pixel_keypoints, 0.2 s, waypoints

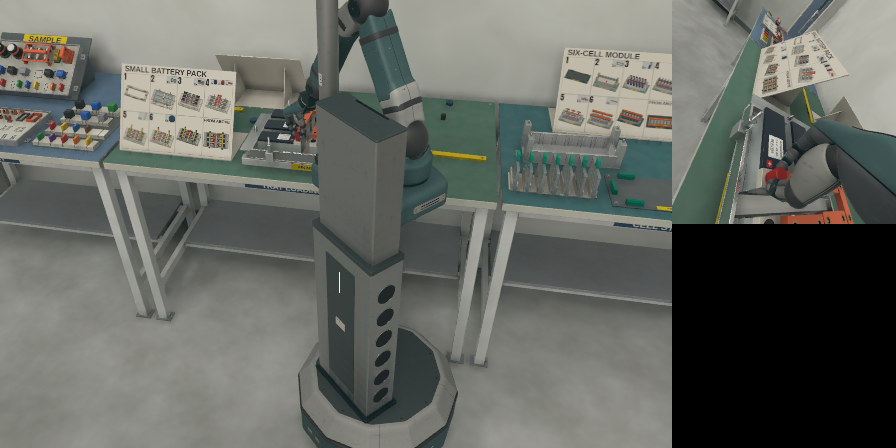R -127 -296 1927, 9 72 68, -75 -41 53, 6, tips 16 32 124, 16 60 125, 7 45 62. Base. Camera 1947, -1 -78 -63

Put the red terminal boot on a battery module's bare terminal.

R455320502463368503459365501t501510498i502490497m500500500 B500500500
